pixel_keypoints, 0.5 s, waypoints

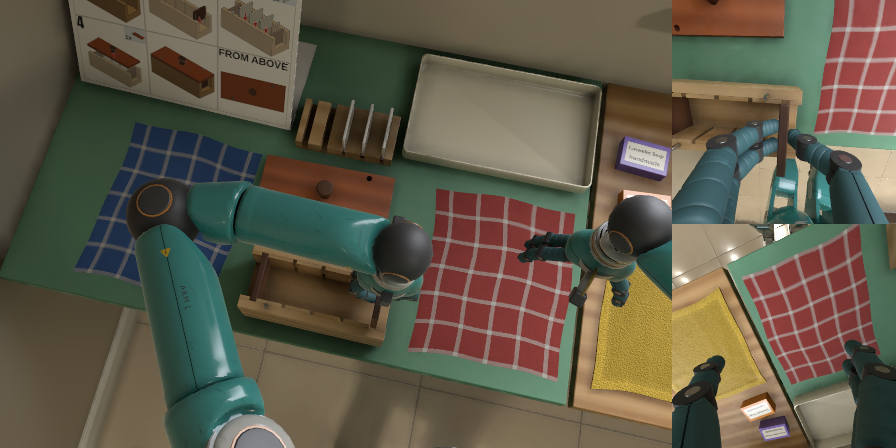R 353 75 977, 1 31 95, -86 -49 17, 126, tips 0 -75 146, 12 74 147, -12 74 147. L 70 104 1003, -4 30 95, 97 22 -3, 5, tips 0 10 145, 12 -12 146, -12 -12 147. Base. Camera 1121, -1 -31 -95

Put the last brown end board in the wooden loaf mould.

R765541500 L552589507550607509537604509t500486494i500511496m500512495 B500500500
